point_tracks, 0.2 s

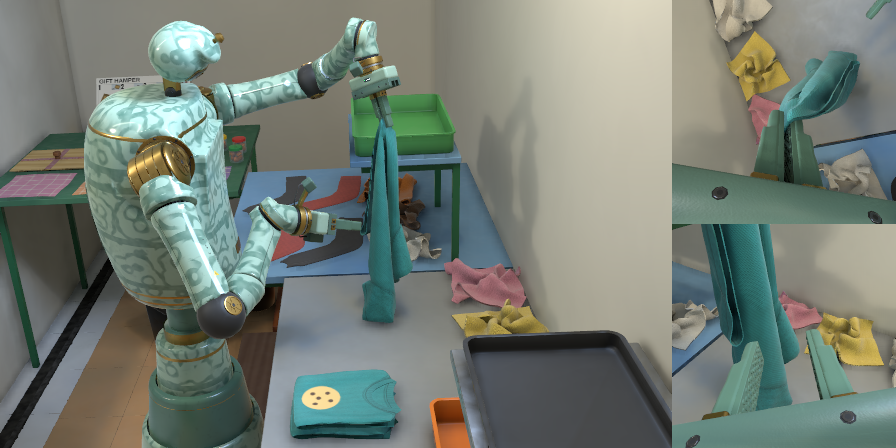R 33 2 1831, 84 7 54, 53 8 -84, 38. L 118 -237 1855, 29 95 8, -74 18 64, 3. Base. Camera 1027, -5 -92 -40
0: (304.5, 220.2, 1.767)
1: (342.4, 223.0, 1.856)
2: (356.1, 225.1, 1.807)
10: (370.4, 72.2, 1.846)
11: (381.4, 123.1, 1.863)
12: (389.2, 120.5, 1.848)
base: (0.000, 0.000, 0.000)

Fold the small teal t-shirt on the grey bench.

0: (304.4, 220.2, 1.767)
1: (342.3, 223.0, 1.855)
2: (356.1, 225.1, 1.807)
10: (370.4, 72.1, 1.846)
11: (380.9, 123.1, 1.864)
12: (389.6, 120.3, 1.847)
